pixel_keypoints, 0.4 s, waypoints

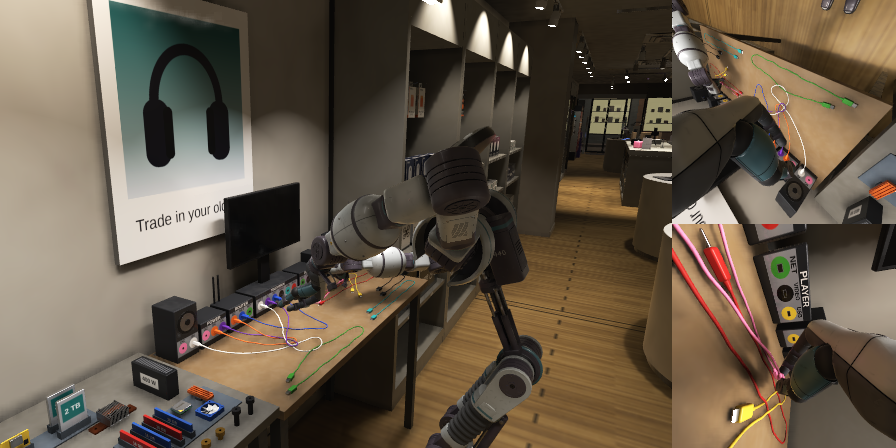R 33 261 2252, 32 49 81, -84 -25 48, 0, tips 20 43 153, 24 71 155, 9 56 78. L -144 243 1402, -83 52 19, -41 -35 -84, 17, tips 21 -32 153, 23 -84 155, 9 -55 93. Base. Camera 835, 1 -97 -24

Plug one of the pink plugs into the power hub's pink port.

R496559488505575490502574488t500508498i501492498m500500500 L484590500447617497455622502t500500500i500500500m500500500 B500500500
